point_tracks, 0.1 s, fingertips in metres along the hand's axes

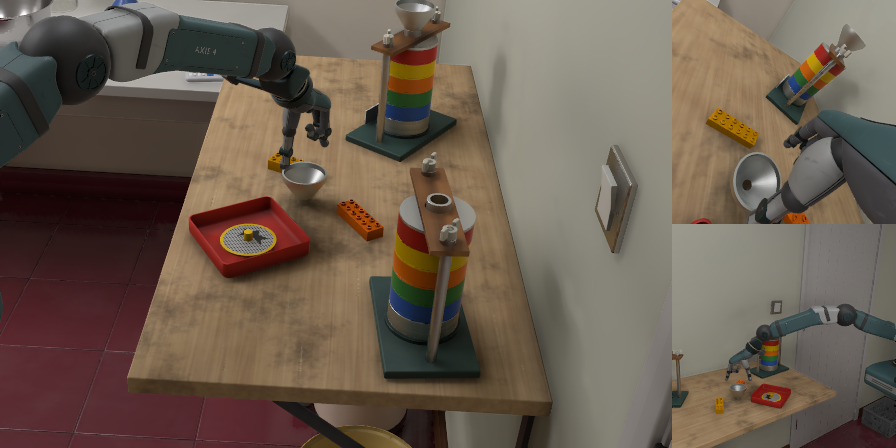R -49 -124 1462, -6 83 55, 62 -41 67, 62, tips 15 -7 124, 15 96 126, 7 44 74. Base. Camera 815, 5 -83 -55
0: (308.3, 82.2, 1.396)
1: (289.4, 157.4, 1.434)
2: (321.0, 140.1, 1.489)
3 thumb: (0.015, -0.007, 0.124)
4 index: (0.015, 0.096, 0.126)
5 middle: (0.007, 0.044, 0.074)
base: (0.000, 0.000, 0.000)

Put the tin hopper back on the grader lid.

0: (307.1, 92.9, 1.406)
1: (288.5, 167.3, 1.444)
2: (319.9, 149.9, 1.499)
3 thumb: (0.015, -0.006, 0.124)
4 index: (0.015, 0.100, 0.125)
